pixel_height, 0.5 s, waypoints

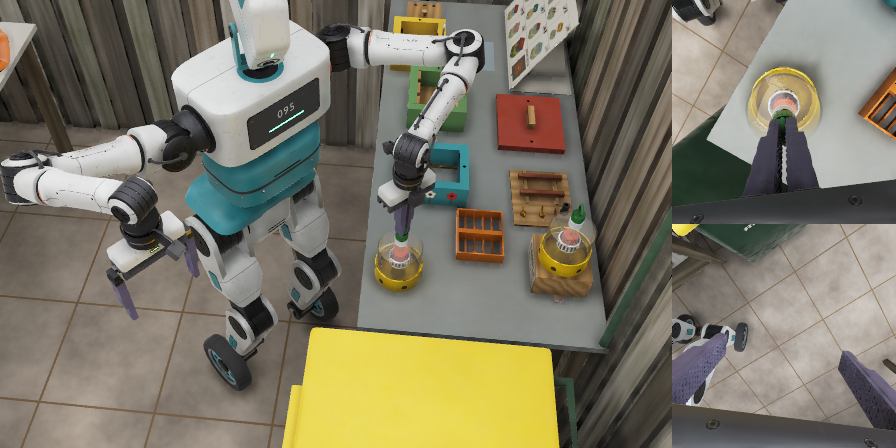R -331 1159 778, 0 100 0, -73 0 -68, 128. L 150 1368 1094, 0 100 0, 81 0 58, 6. Base. Camera 1549, 0 78 63, 100 1 0

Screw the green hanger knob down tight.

R163290390500500500500 L401231166500549500496 B500500500
